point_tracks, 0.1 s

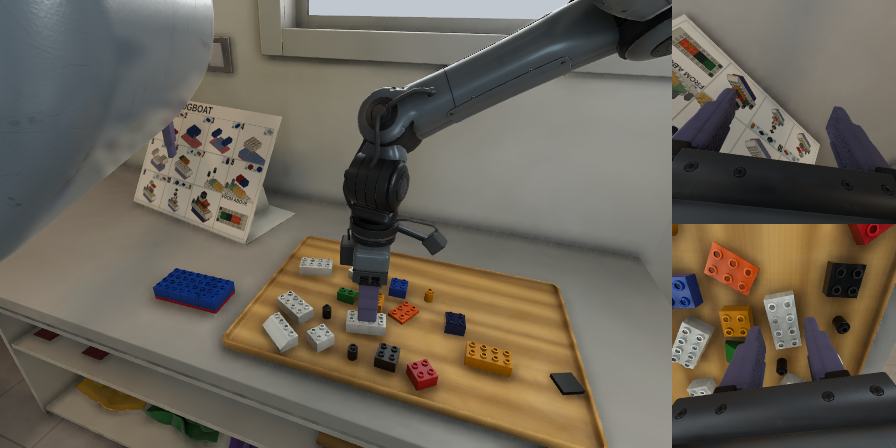R 51 126 592, -2 88 47, -13 47 -87, 41. L -398 -152 773, -2 88 48, -99 3 -10, 94. Base. Camera 451, 2 -88 -47
0: (372.1, 237.2, 0.535)
1: (368.1, 289.9, 0.618)
2: (366.1, 315.1, 0.565)
10: (130.8, 89.6, 0.716)
11: (115.7, 150.3, 0.767)
12: (172.9, 149.7, 0.779)
base: (0.000, 0.000, 0.000)

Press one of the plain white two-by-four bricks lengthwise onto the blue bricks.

0: (371.0, 242.0, 0.538)
1: (367.2, 293.7, 0.622)
2: (365.1, 319.1, 0.568)
10: (130.7, 89.7, 0.716)
11: (115.7, 150.3, 0.767)
12: (172.9, 149.8, 0.779)
